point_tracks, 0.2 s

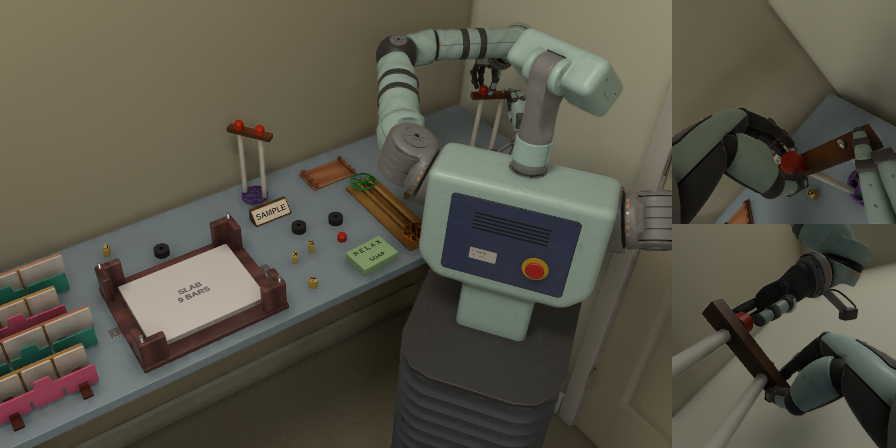R 446 -330 1934, -8 -66 75, 0 -75 -66, 2, tips 13 29 104, 13 48 106, 5 38 53. L 376 -344 1909, -1 75 66, 48 58 -65, 31, tips 12 -18 105, 20 -61 105, 5 -62 106. Base. Camera 1221, 0 -75 -66
0: (521.9, 119.8, 1.843)
1: (508.7, 97.6, 1.941)
2: (510.0, 90.3, 1.926)
3: (0.013, 0.029, 0.104)
4: (0.013, 0.048, 0.106)
5: (0.005, 0.038, 0.053)
10: (490.5, 43.7, 1.829)
11: (489.9, 91.5, 1.892)
12: (477.5, 82.1, 1.925)
13: (0.012, -0.018, 0.105)
14: (0.020, -0.061, 0.105)
15: (0.005, -0.062, 0.106)
base: (0.000, 0.000, 0.000)

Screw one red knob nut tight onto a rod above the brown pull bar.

0: (521.7, 119.9, 1.844)
1: (508.5, 97.4, 1.940)
2: (509.7, 90.7, 1.927)
3: (0.016, 0.058, 0.089)
4: (0.021, 0.014, 0.084)
5: (0.005, 0.038, 0.052)
10: (490.0, 43.7, 1.829)
11: (489.4, 91.5, 1.892)
12: (476.8, 82.1, 1.925)
